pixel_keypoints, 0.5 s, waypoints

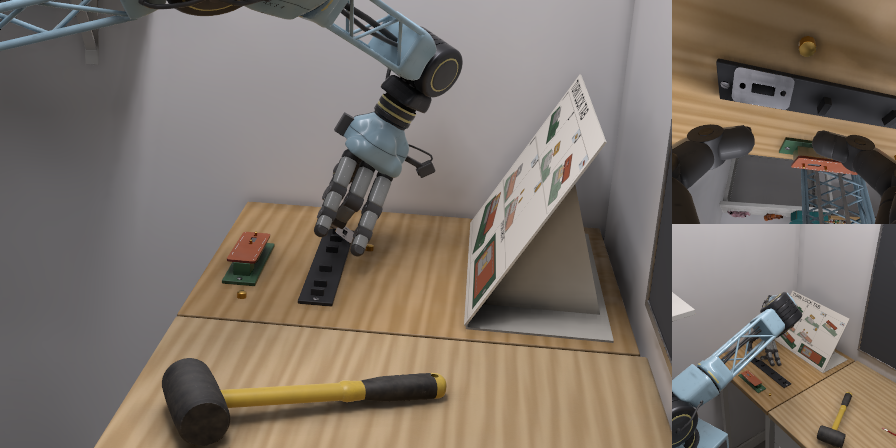R -9 -11 1722, -51 82 25, 8 33 -94, 49, tips 0 -37 159, 30 123 159, 0 35 161, -30 123 159. Camera 604, 4 -94 -33

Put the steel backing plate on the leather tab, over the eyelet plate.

R555403512513484516508503513t500500500i500503497m500499500r500503497
